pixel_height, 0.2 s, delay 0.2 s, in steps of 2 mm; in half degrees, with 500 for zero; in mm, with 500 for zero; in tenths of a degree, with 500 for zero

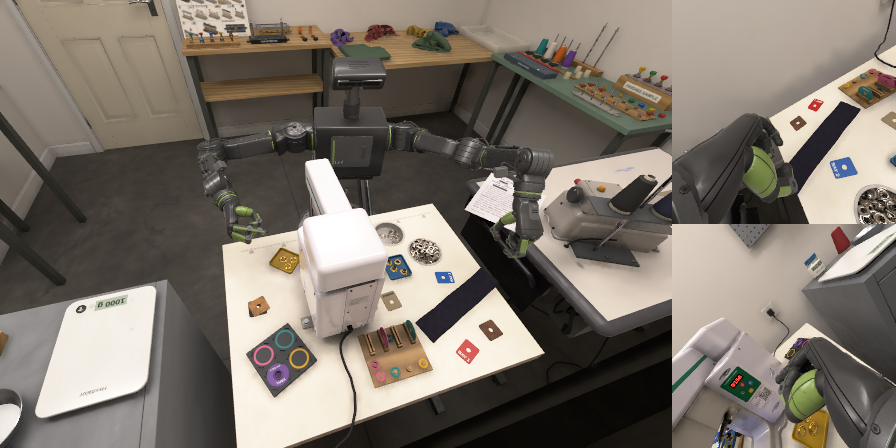R -166 610 531, 94 17 -28, -29 0 -96, 0, tips 21 44 80, 17 48 125, 6 44 74, -10 40 66, -22 39 60. L 451 600 492, -26 97 -2, -22 -4 97, 16, tips 17 -25 106, 17 -69 107, 6 -43 74, -10 -40 66, -21 -39 59. Base. Camera 1515, 3 73 68, 100 -4 0

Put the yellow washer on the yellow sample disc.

R262230454500500500500t500500500i500500500m500500501r500500500l500500500 L498245459500500500499t500500500i500500500m500500499r500500500l501500500 B507506486
